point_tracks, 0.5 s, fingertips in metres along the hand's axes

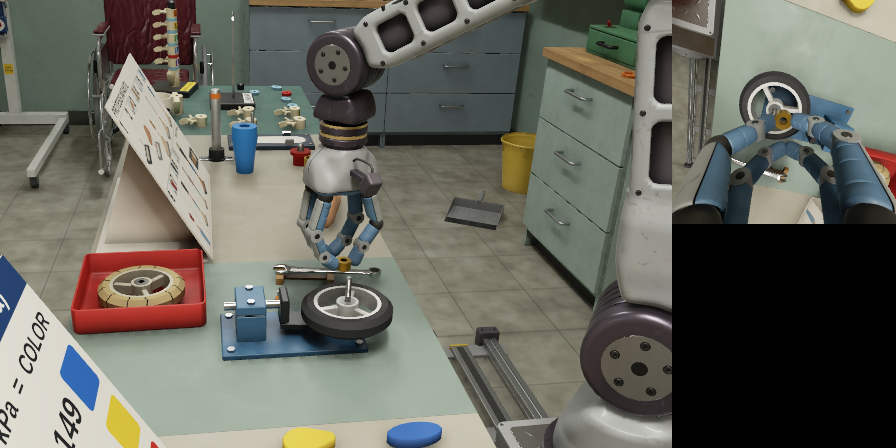R 1 37 974, -5 92 39, -88 14 -45, 14, tips 18 -15 146, 18 15 146, -18 7 146, -18 -4 146. Camera 551, 4 -92 -39
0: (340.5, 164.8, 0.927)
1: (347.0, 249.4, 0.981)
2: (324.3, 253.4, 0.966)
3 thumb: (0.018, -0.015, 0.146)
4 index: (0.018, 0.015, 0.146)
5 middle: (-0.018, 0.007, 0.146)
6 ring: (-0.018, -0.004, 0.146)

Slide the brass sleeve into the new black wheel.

0: (346.8, 168.6, 0.943)
1: (348.8, 252.2, 0.994)
2: (335.6, 254.7, 0.985)
3 thumb: (0.018, -0.003, 0.140)
4 index: (0.018, -0.004, 0.137)
5 middle: (-0.018, -0.012, 0.136)
6 ring: (-0.018, 0.014, 0.136)
